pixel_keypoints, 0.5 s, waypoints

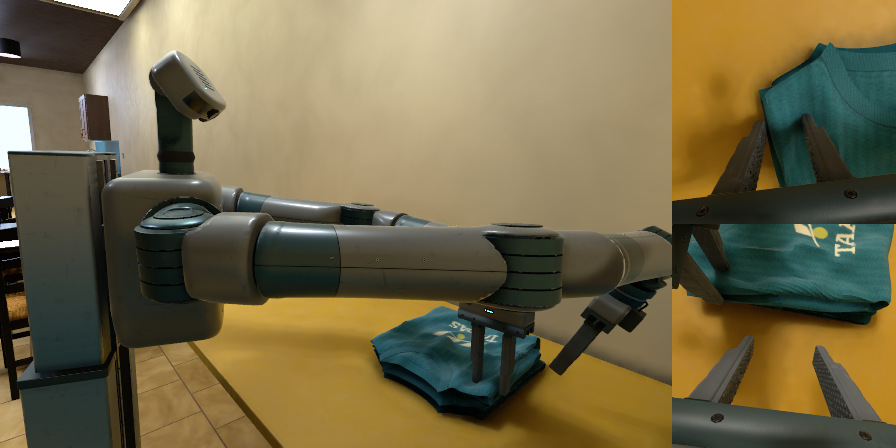R 452 265 713, -29 84 46, 75 -10 65, 72. L 306 311 720, 0 99 15, -66 -11 75, 43. Base. Camera 1293, 3 -98 -18

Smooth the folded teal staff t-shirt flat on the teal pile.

R765633500 L656647500639723496666742504 B499500500
